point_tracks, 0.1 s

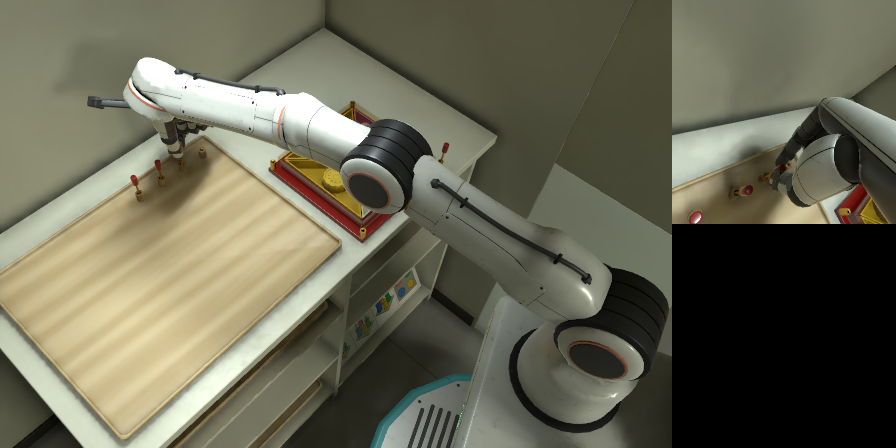R -318 -160 1288, -8 62 78, 7 -78 62, 0, tips 21 51 176, 23 80 178, 9 62 93, -14 58 83, -30 58 75. Base. Camera 1044, 4 -58 -81
0: (171.6, 99.0, 1.194)
1: (177.5, 148.0, 1.282)
2: (179.6, 141.1, 1.294)
3: (0.021, 0.051, 0.176)
4: (0.023, 0.080, 0.178)
5: (0.009, 0.062, 0.093)
6: (-0.014, 0.058, 0.083)
7: (-0.030, 0.058, 0.075)
base: (0.000, 0.000, 0.000)

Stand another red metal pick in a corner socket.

0: (171.3, 90.8, 1.180)
1: (177.2, 141.0, 1.268)
2: (179.4, 134.0, 1.280)
3: (0.022, 0.061, 0.173)
4: (0.025, 0.070, 0.175)
5: (0.009, 0.062, 0.090)
6: (-0.014, 0.059, 0.081)
7: (-0.030, 0.059, 0.072)
